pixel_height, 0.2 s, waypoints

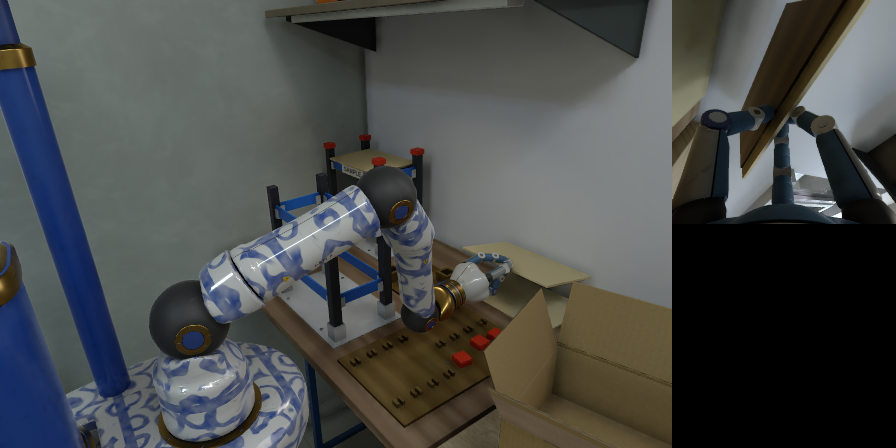R 339 520 934, 84 -13 53, -11 -99 -7, 4, tips 0 -21 143, 5 -1 145, -4 -1 145. Base. Camera 649, -3 40 92, 100 7 0

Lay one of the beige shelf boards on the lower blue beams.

R500260136505500492523t500520490i468485470m533485469
